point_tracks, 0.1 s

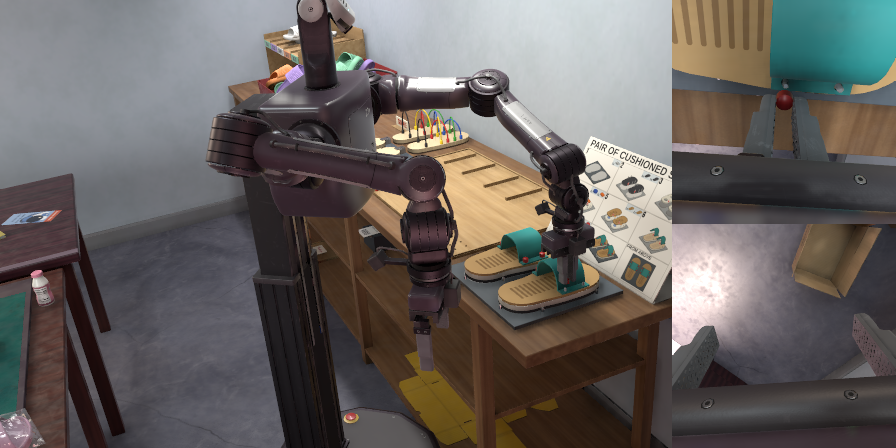R 163 193 1174, 12 90 42, 33 -44 84, 110. L 534 122 1642, 13 90 42, 93 -25 26, 13. Base. Camera 953, -13 -90 -42
0: (429.0, 277.2, 1.123)
1: (425.0, 364.1, 1.120)
2: (442.0, 318.5, 1.228)
10: (567.0, 229.2, 1.592)
11: (572.5, 273.8, 1.647)
12: (560.4, 277.7, 1.638)
base: (0.000, 0.000, 0.000)

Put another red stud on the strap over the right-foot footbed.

0: (429.0, 276.8, 1.123)
1: (424.9, 363.7, 1.120)
2: (442.0, 318.1, 1.228)
10: (566.4, 233.1, 1.598)
11: (571.1, 277.7, 1.652)
12: (561.0, 281.0, 1.645)
